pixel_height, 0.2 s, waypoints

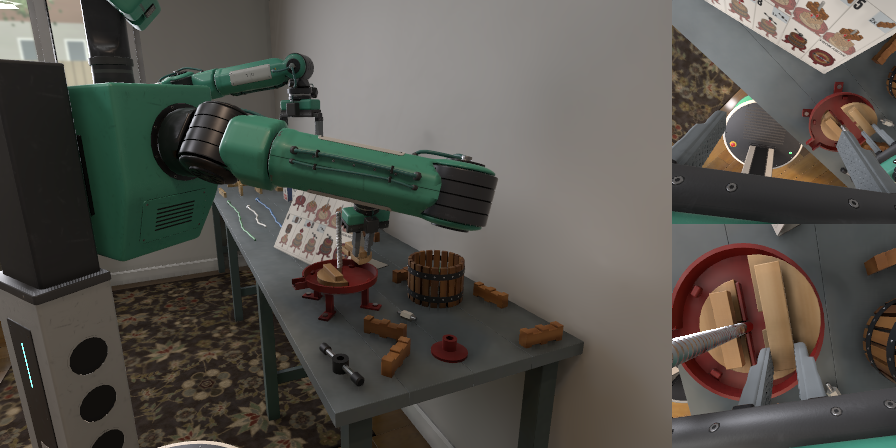R 56 361 1047, -9 97 24, 93 0 36, 21. L -102 101 1273, 0 100 0, 84 0 -54, 110. Base. Camera 512, -1 27 96, 100 3 0

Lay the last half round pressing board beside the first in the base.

R357252149500501500479 L301142410500500500500 B501500500
